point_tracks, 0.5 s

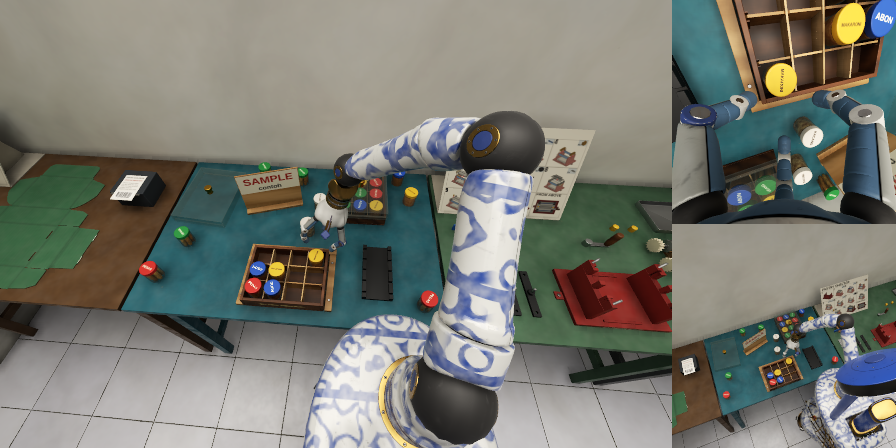R -42 40 814, -29 65 71, -71 -64 29, 71, tips 0 -43 147, 38 22 147, -37 22 147. Base. Camera 795, 0 -58 -81
0: (332.4, 208.6, 0.729)
1: (331.8, 247.2, 0.800)
2: (309.9, 226.8, 0.827)
3: (0.000, -0.043, 0.147)
4: (0.038, 0.022, 0.147)
5: (-0.037, 0.022, 0.147)
base: (0.000, 0.000, 0.000)

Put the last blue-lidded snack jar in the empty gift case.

0: (359.6, 187.0, 0.762)
1: (349.8, 224.4, 0.836)
2: (337.2, 200.5, 0.872)
5: (-0.038, 0.022, 0.147)
